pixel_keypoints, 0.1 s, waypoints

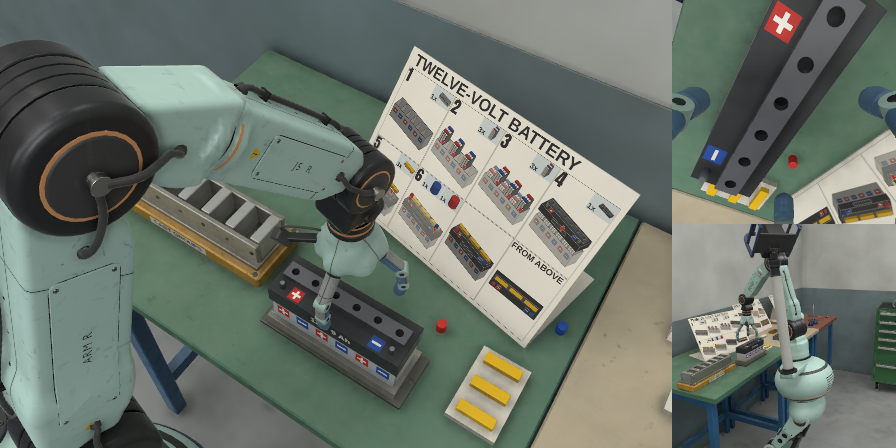R 22 87 916, 2 59 81, 56 -68 48, 119, tips 0 -67 146, 59 34 146, -59 34 146. Base. Camera 938, 1 -59 -80

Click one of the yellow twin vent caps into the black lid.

R514511489489635492538536489t500504500i494497500m506497500 B500500500
